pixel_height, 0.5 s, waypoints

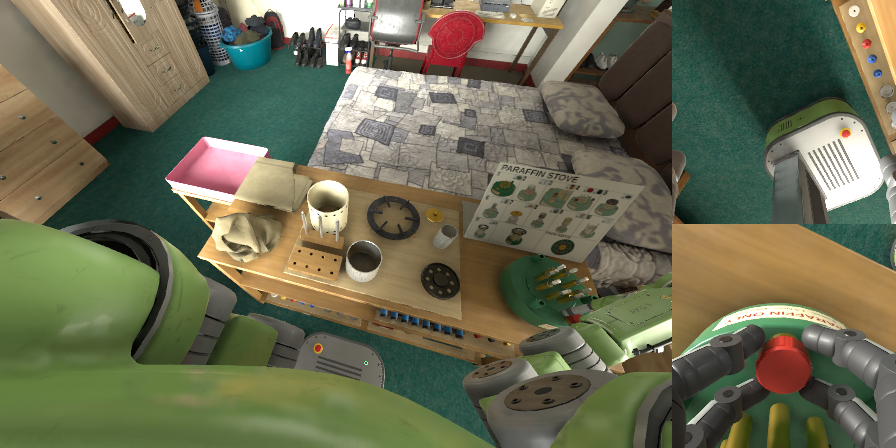R 689 687 112, 0 100 0, -99 0 -16, 21, tips 19 -18 146, 18 19 146, -18 17 145, -18 -17 146. L -496 731 117, 0 100 0, 70 0 71, 126, tips 18 74 147, 18 -74 147, -18 -74 147, -18 74 147. Base. Camera 790, 0 85 53, 100 0 0

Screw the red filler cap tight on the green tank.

R576317103501426500508t499495500i500504500m500506501r500494500 L172318060500500500500 B500500500
